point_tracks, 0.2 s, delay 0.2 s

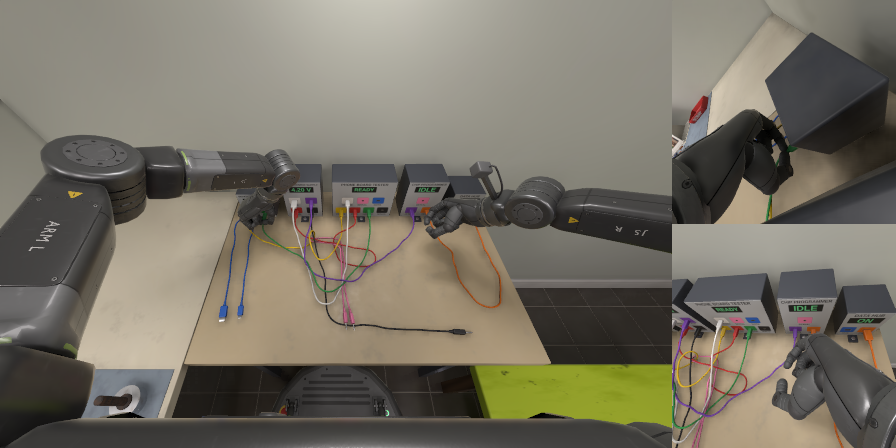R 218 13 589, -65 58 49, 17 -52 84, 8, tips 17 31 106, 18 64 108, 7 44 74, -10 40 66, -22 39 60. L -217 5 707, 7 69 72, 100 -6 -4, 0, tips 17 -37 107, 19 -51 109, 7 -45 63, -10 -43 56, -22 -41 51. Base. Head 0 50. Camera 1384, 0 -61 -79
0: (469.0, 197.4, 0.530)
1: (424.7, 231.5, 0.577)
2: (423.1, 225.4, 0.601)
3: (0.017, 0.031, 0.106)
4: (0.018, 0.064, 0.108)
5: (0.007, 0.044, 0.074)
6: (-0.010, 0.040, 0.066)
7: (-0.022, 0.039, 0.060)
10: (247.7, 193.2, 0.620)
11: (264.7, 224.6, 0.707)
12: (258.0, 225.0, 0.707)
13: (0.017, -0.037, 0.107)
14: (0.019, -0.051, 0.109)
15: (0.007, -0.045, 0.063)
16: (-0.010, -0.043, 0.056)
17: (-0.022, -0.041, 0.051)
base: (0.000, 0.000, 0.000)
head: (0.001, 0.873)

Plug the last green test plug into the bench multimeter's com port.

0: (469.0, 197.4, 0.531)
1: (424.7, 231.4, 0.577)
2: (423.1, 225.3, 0.601)
4: (0.018, 0.063, 0.107)
7: (-0.021, 0.039, 0.060)
10: (247.9, 191.8, 0.621)
11: (264.9, 223.1, 0.708)
12: (258.2, 223.5, 0.709)
13: (0.019, -0.051, 0.098)
14: (0.022, -0.037, 0.098)
base: (0.000, 0.000, -0.001)
